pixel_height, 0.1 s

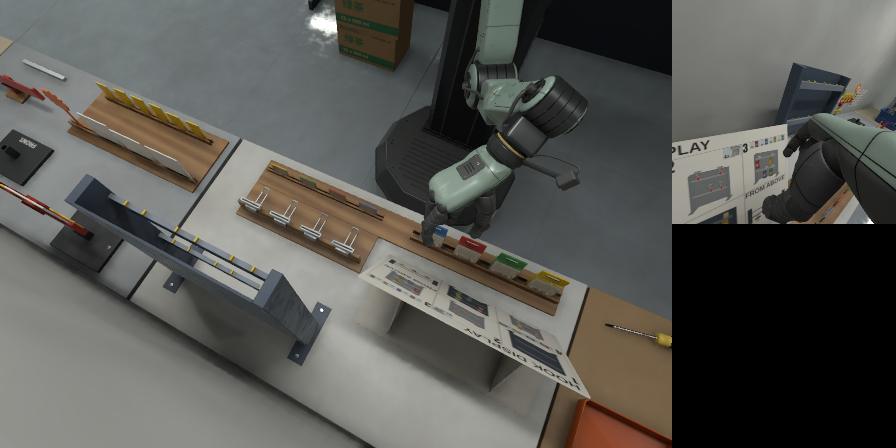R 151 707 278, -3 94 -33, -98 -10 -19, 45, tips 20 11 149, 20 99 150, 8 53 90, -13 49 80. Base. Camera 997, -8 91 40, 100 8 0

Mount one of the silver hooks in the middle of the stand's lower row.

R430233263494517498498t499500500i499500500m500500500r500500499 B500500500
